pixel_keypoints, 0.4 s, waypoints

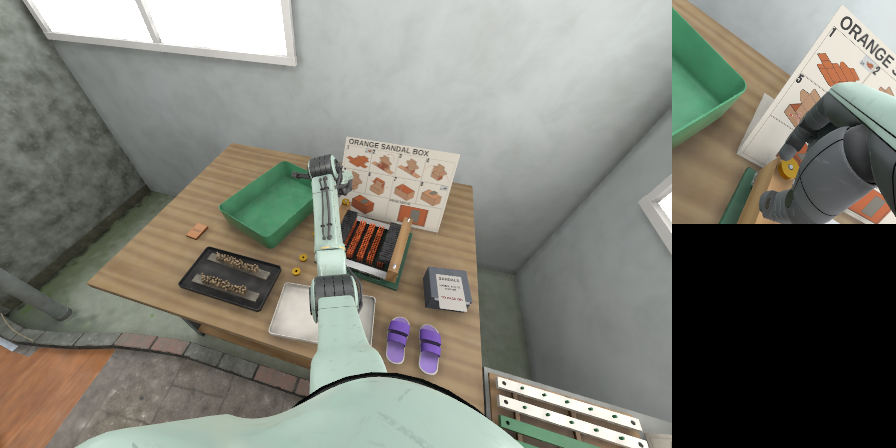R -1 -92 978, 2 65 76, 37 -71 59, 23, tips 20 27 149, 20 86 150, 8 52 89, -13 48 79. Base. Head 28 48. Camera 813, 0 -67 -74

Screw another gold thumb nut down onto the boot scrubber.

R477453506480498498480482509t499500500i500500500m500500500r500501499 B500500500
